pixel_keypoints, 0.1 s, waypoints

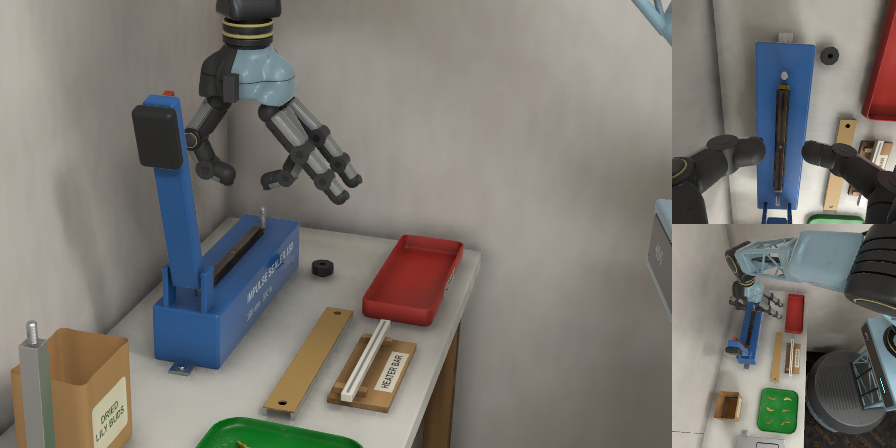R -109 -50 1335, -3 93 37, 96 13 -24, 33, tips 0 -29 158, 30 125 157, 0 27 160, -30 125 157. Base. Camera 1428, 3 -93 -37

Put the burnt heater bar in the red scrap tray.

R408307494389445494426451495t500504500i500500500m500496500r500500500 B500500500
